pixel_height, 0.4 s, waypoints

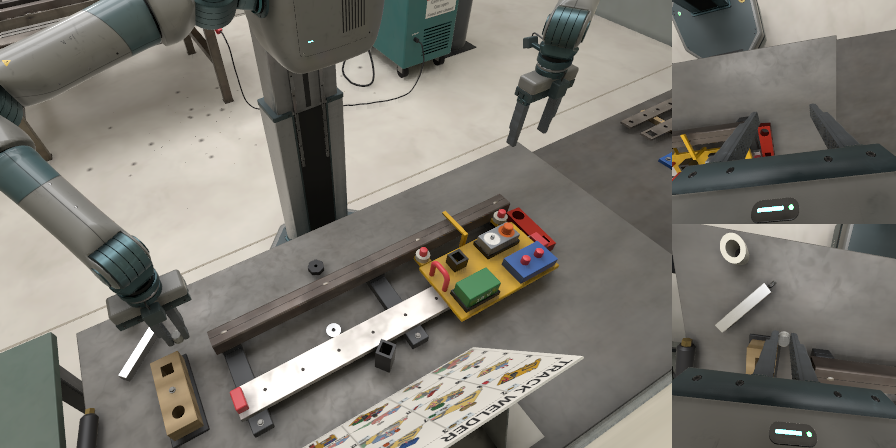R -367 777 387, 0 100 0, 88 0 47, 20. L 441 656 843, 0 100 0, 88 0 47, 90. Base. Camera 835, -4 76 65, 100 5 0

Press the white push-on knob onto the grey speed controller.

R201308126500500500480 L527133179 B500500500
